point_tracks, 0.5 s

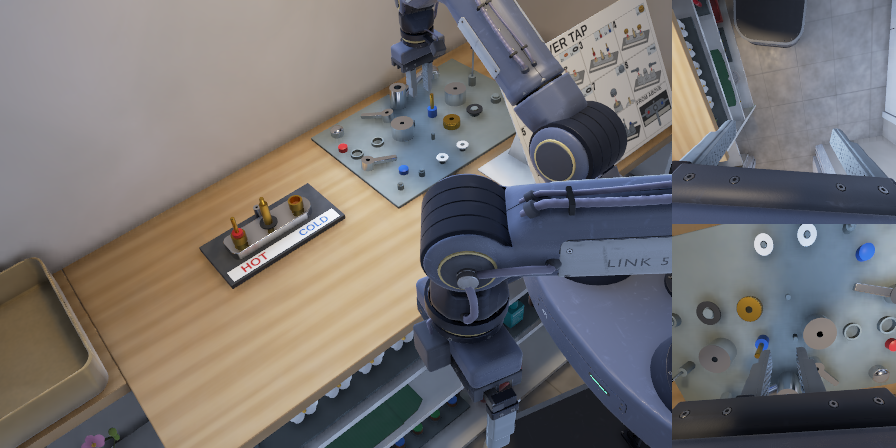R 190 -307 1477, 14 69 71, -86 44 -26, 28. L 130 161 652, 14 69 71, 35 64 -69, 110. Base. Camera 974, -14 -69 -71
0: (416.5, 39.4, 1.392)
1: (428.0, 82.7, 1.483)
2: (410.4, 90.9, 1.470)
10: (465.3, 312.9, 0.567)
11: (499.5, 440.8, 0.607)
12: (435.8, 335.2, 0.697)
base: (0.000, 0.000, 0.000)

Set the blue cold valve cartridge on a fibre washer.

0: (427.7, 38.0, 1.424)
1: (438.2, 80.5, 1.515)
2: (421.1, 88.5, 1.503)
10: (465.5, 312.9, 0.567)
11: (499.5, 440.9, 0.607)
12: (435.8, 335.2, 0.697)
